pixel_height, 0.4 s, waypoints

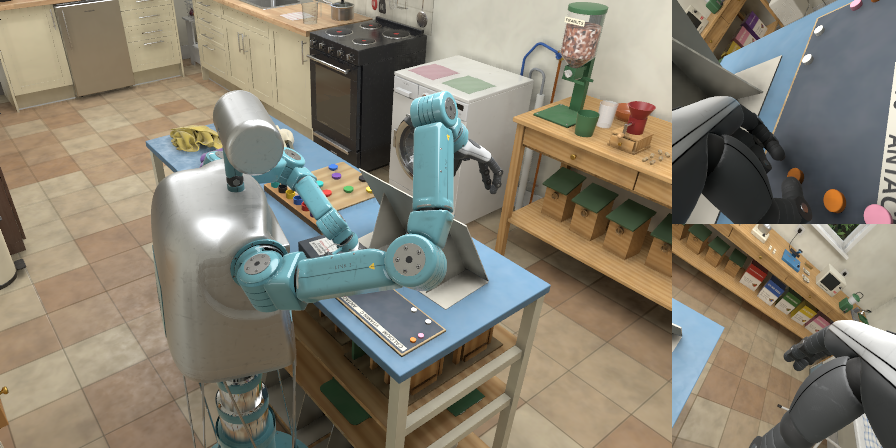R 271 603 1053, 0 100 0, 94 0 35, 96, tips 15 -12 123, 21 106 124, 4 106 125. L 88 1071 1324, 0 100 0, -100 0 8, 12, tips 18 -28 107, 17 -66 108, 6 -43 74. Base. Camera 1090, 0 55 84, 100 0 0

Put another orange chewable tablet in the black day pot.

R465190487 L366286008500500500501t500498500i500502500m500500500 B500500500
